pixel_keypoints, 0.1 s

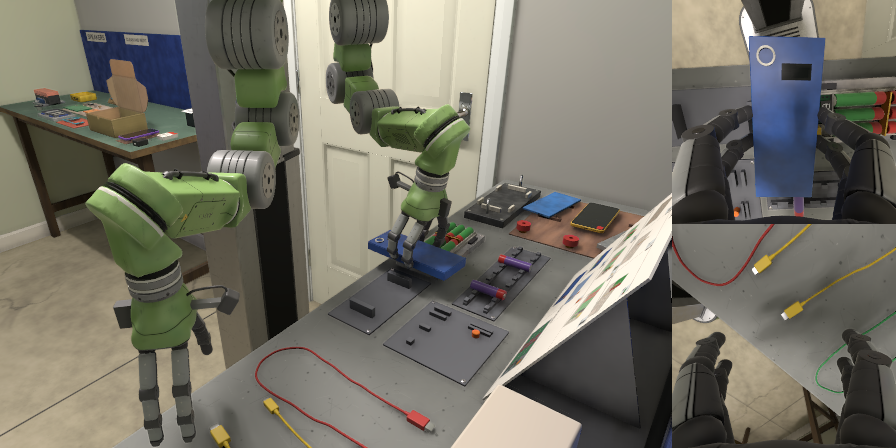R -196 208 627, 7 90 44, 9 43 -90, 126, tips 18 -74 147, 18 74 147, -18 74 147, -18 -74 147. L 158 52 973, -10 84 54, 71 -32 63, 68, tips 18 43 147, 18 -40 146, -18 -40 146, -18 43 147. Base. Camera 537, -3 -90 -44

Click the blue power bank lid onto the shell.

R328625500357683500336807500 L593456512588524508572545510t500484498i500525496m500526495r500471495 B500500500
